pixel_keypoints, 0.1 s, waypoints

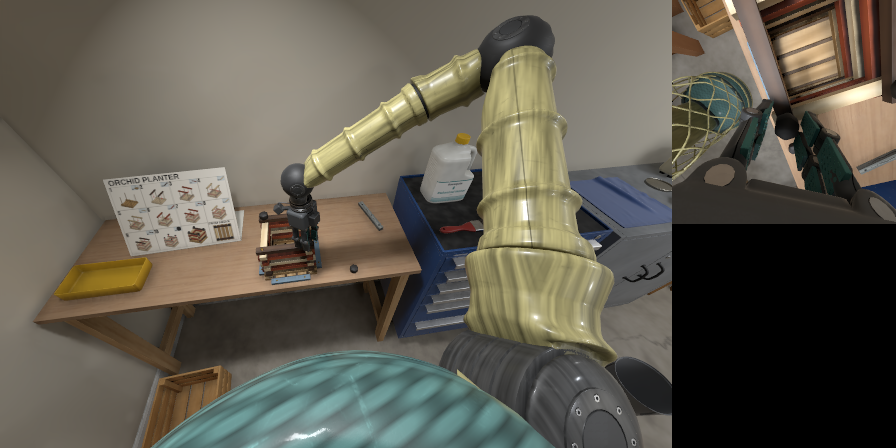R -95 50 783, 1 69 72, 44 -65 62, 40. Base. Head -27 46. Camera 781, 0 -69 -72

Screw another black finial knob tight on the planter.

R467481502469524517471518486 B500500500
